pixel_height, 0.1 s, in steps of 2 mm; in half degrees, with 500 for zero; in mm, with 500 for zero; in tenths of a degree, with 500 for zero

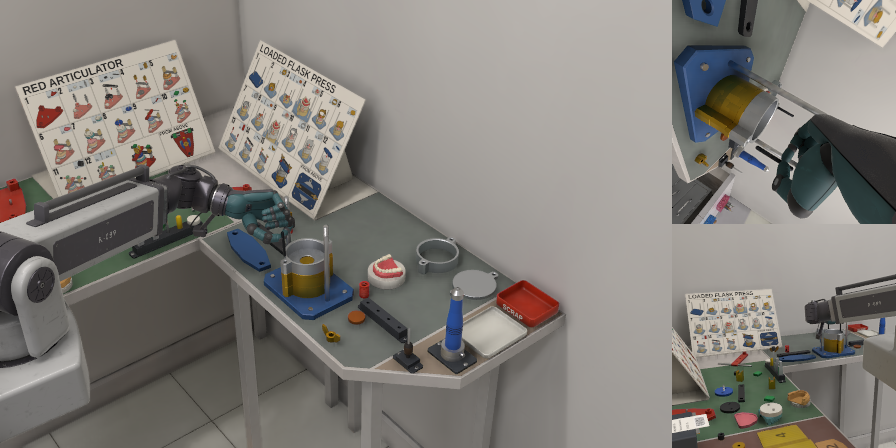R -110 1032 1419, 60 26 -76, 78 5 63, 0, tips 17 39 104, 20 53 103, 7 34 77, -8 30 70, -17 31 62. Base. Camera 2029, -1 57 82, 100 1 0

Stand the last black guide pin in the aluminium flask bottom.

R285240497501500504500t500503498i500498499m500500500r500500499l501500501 B500500500
